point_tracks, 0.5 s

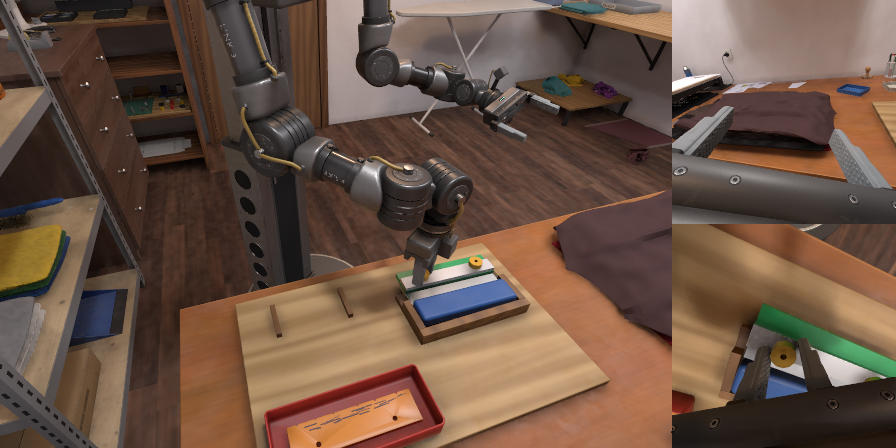R 173 99 738, 0 77 64, 60 -51 62, 33. L 499 -251 922, 59 57 -58, -77 62 -17, 110. Base. Camera 1364, 0 -77 -64
0: (431.9, 226.4, 0.662)
1: (415.8, 280.8, 0.722)
2: (427.9, 265.1, 0.754)
10: (496.0, 103.4, 0.992)
11: (518.5, 137.1, 0.911)
12: (554.0, 107.0, 0.933)
base: (0.000, 0.000, 0.000)

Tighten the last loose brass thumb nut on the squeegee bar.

0: (431.9, 226.5, 0.661)
1: (425.6, 278.9, 0.725)
2: (418.7, 266.7, 0.750)
10: (495.9, 103.4, 0.992)
11: (518.5, 137.0, 0.911)
12: (553.9, 106.9, 0.933)
